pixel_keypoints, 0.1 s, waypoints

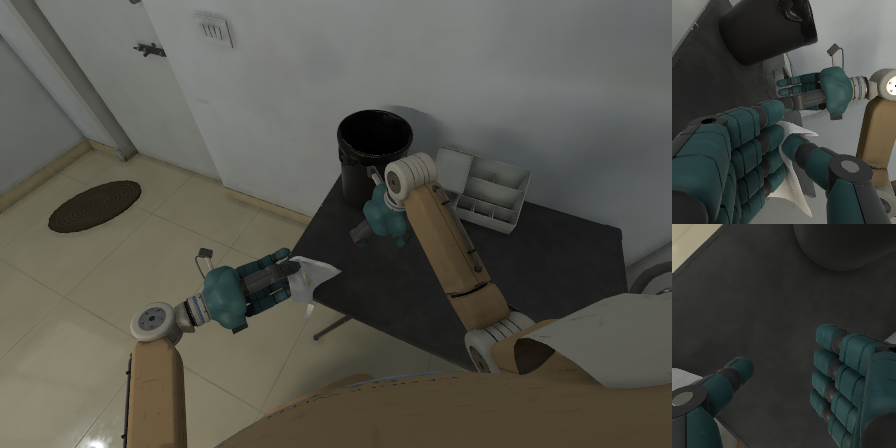R 115 26 782, -8 43 90, 91 -34 25, 69, tips 0 -49 180, 43 46 184, 14 46 184, -14 46 184, -43 46 184. L -108 105 665, 83 -33 44, 33 -35 -88, 0, tips 0 11 180, 43 -10 184, 14 -10 184, -14 -10 184, -43 -10 183. Camera 1498, 0 -59 -81

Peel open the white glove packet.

R553482501526523499557503502t500500500i500500500m500500500r500500500l500500500 L400600498451563499451569497t500474485i500512495m500512495r500512494l500512495
